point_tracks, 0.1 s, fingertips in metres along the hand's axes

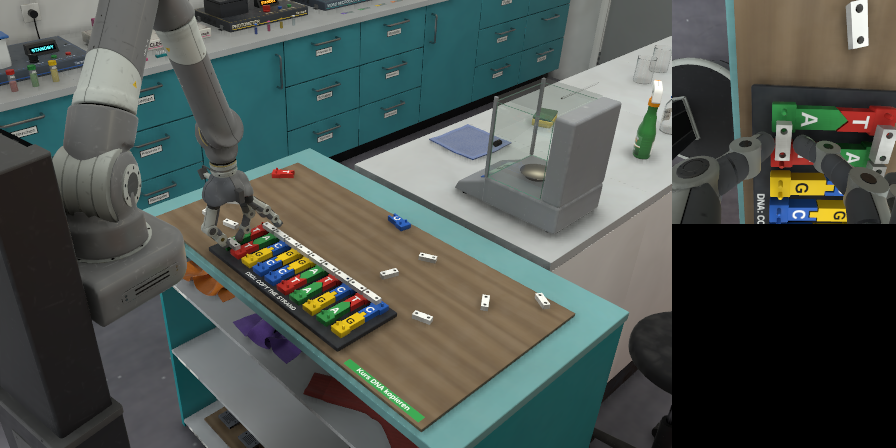R -248 29 1624, 2 84 54, 76 -36 54, 18, tips 0 -22 176, 30 114 165, 0 20 178, -30 114 165. Base. Camera 945, 0 -85 -53
0: (225.7, 191.8, 1.559)
1: (224.2, 238.3, 1.614)
2: (237.6, 232.4, 1.634)
3 thumb: (0.000, -0.022, 0.176)
4 index: (0.030, 0.114, 0.165)
5 middle: (0.000, 0.020, 0.178)
6 ring: (-0.030, 0.114, 0.165)
base: (0.000, 0.000, 0.000)

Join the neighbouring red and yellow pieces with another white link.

0: (225.3, 187.9, 1.554)
1: (223.6, 234.9, 1.608)
2: (237.6, 228.8, 1.630)
3 thumb: (0.000, -0.023, 0.176)
4 index: (0.030, 0.123, 0.158)
6 ring: (-0.030, 0.123, 0.158)
